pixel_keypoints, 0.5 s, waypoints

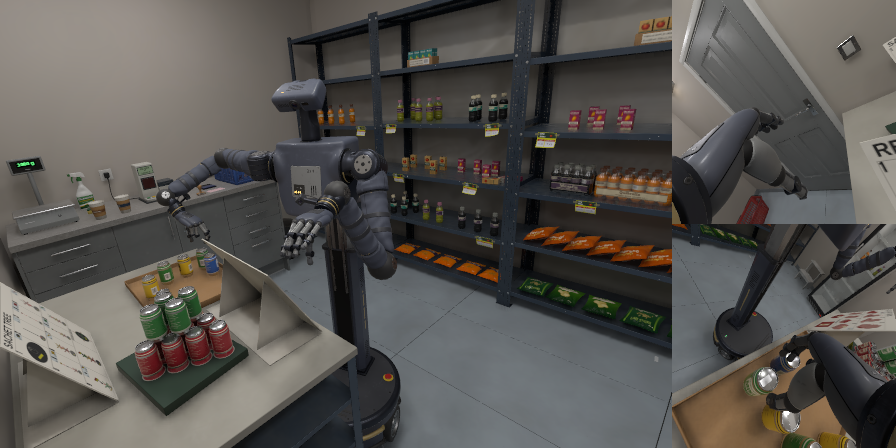R -595 68 1572, 10 93 34, 94 2 -33, 62, tips 15 8 124, 24 85 125, 6 85 125, -10 41 66, -22 39 59. L -90 79 873, -18 96 -19, 42 25 87, 96, tips 15 12 123, 21 -106 124, 4 -106 125, -13 -107 122, -28 -104 102. Base. Camera 694, -9 -93 -34

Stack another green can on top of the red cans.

R359495508356532509374534506t500499500i500500500m500500500r500500500l500500500 L472476500473553500449541500 B500500500
